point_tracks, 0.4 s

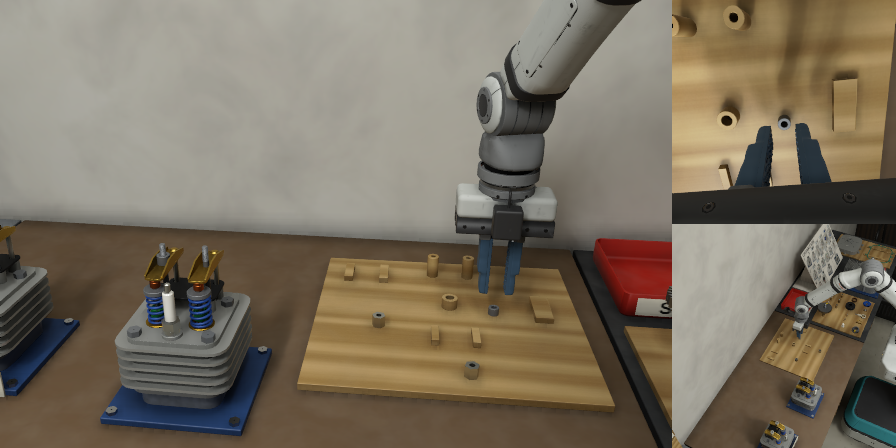R 198 72 831, 0 92 40, 99 5 -11, 20. Base. Camera 450, 0 -92 -40
0: (505.2, 190.4, 0.784)
1: (479.0, 280.4, 0.834)
2: (511.7, 282.3, 0.829)
base: (0.000, 0.000, 0.000)

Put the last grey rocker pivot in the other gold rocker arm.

0: (503.1, 209.9, 0.793)
1: (477.4, 297.7, 0.843)
2: (509.7, 299.7, 0.839)
